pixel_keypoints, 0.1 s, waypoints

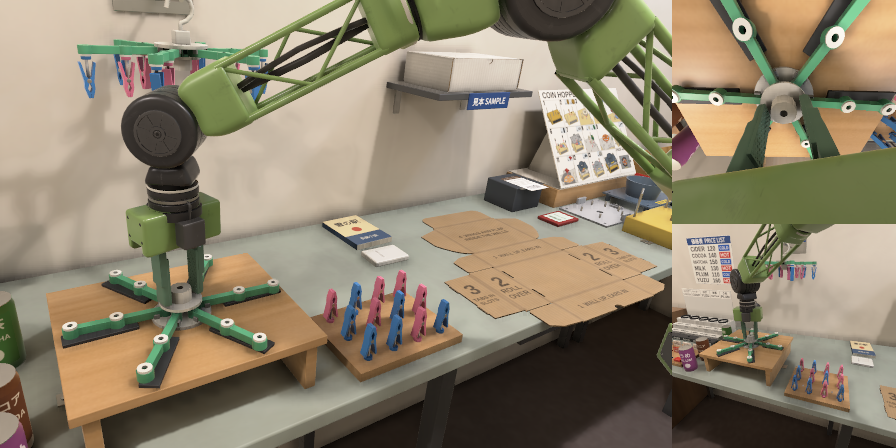R -218 102 689, -6 92 39, 66 -26 70, 39. Base. Camera 497, 7 -92 -40

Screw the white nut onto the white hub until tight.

R340488499331621492358591506 B500500500
